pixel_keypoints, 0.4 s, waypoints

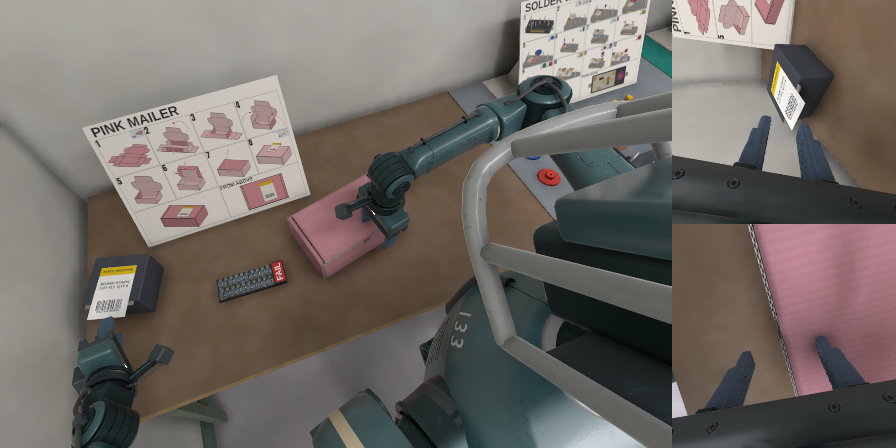R 89 15 801, -1 47 88, -54 -74 39, 68. L -401 193 651, -46 -38 80, 10 87 47, 30. Base. Camera 1572, -5 -53 -85

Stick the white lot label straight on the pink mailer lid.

R550425494548494495530460487 L279739542282672526271649523 B500500500
